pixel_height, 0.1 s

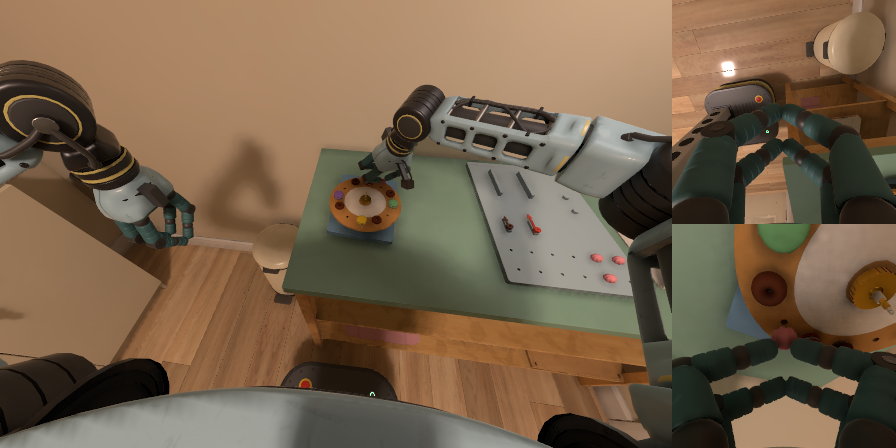R 113 392 457, -12 92 37, -95 0 -31, 8, tips 19 -12 109, 19 13 109, -19 7 108, -19 -4 109. L -285 328 227, 1 100 0, 28 -1 96, 0, tips 18 5 130, 19 -8 130, -19 -8 130, -19 6 130. Base. Camera 455, 0 80 60, 100 0 0

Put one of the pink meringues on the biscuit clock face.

R377177055500500500492t500503498i500495497m500495497r500504497 L175233126500500500500t500499499i500503498m500504499r500496499 B500500500
